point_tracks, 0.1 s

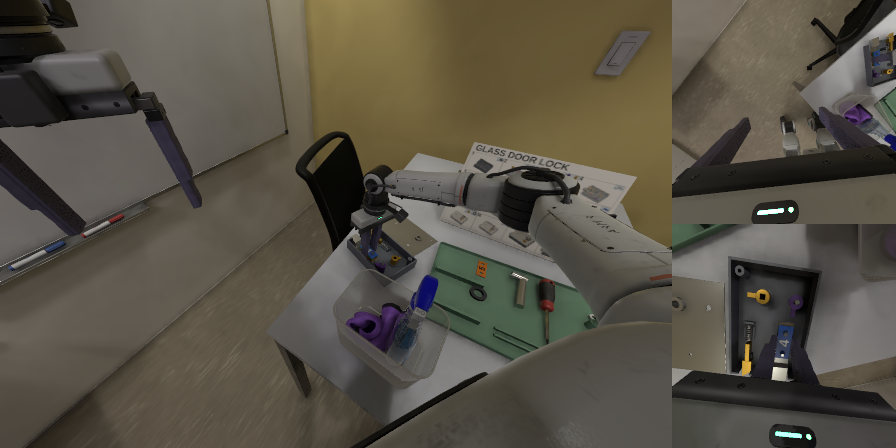R 108 81 735, 0 74 67, -84 37 -40, 25. L -266 -20 300, 0 73 68, 92 -27 29, 128. Base. Head -23 43. Camera 597, 0 -73 -68
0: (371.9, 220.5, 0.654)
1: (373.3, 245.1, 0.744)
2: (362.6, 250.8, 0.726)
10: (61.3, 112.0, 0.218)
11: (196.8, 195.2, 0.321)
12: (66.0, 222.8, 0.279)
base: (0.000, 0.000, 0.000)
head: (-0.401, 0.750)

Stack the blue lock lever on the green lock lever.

0: (371.9, 220.7, 0.655)
1: (374.4, 244.7, 0.746)
2: (361.3, 251.6, 0.725)
10: (61.5, 112.0, 0.219)
11: (196.8, 195.2, 0.322)
12: (66.1, 222.8, 0.279)
